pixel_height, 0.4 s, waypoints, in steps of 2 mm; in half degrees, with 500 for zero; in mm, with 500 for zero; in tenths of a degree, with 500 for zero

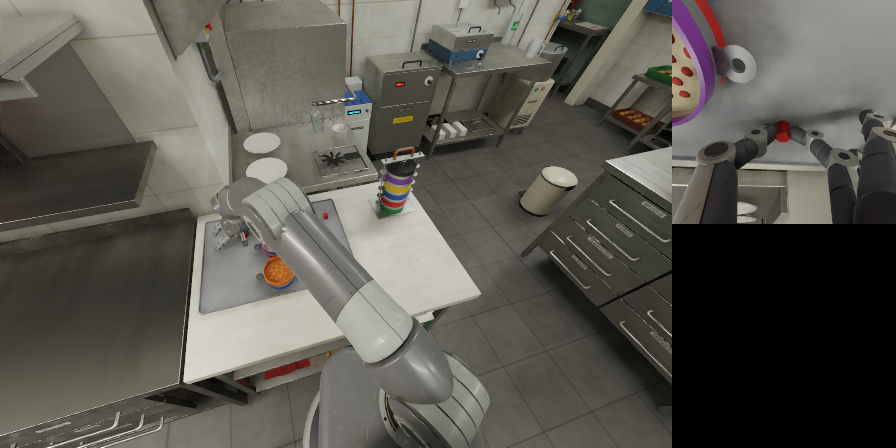R -369 809 624, -18 94 30, -92 -5 -38, 15, tips 0 -21 175, 30 104 172, 0 17 177, -30 104 172. Base. Camera 1689, 0 77 64, 100 0 0

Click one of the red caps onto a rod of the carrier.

R241229451500501500485t500512496i500492504m500481492r500492504 B500500500
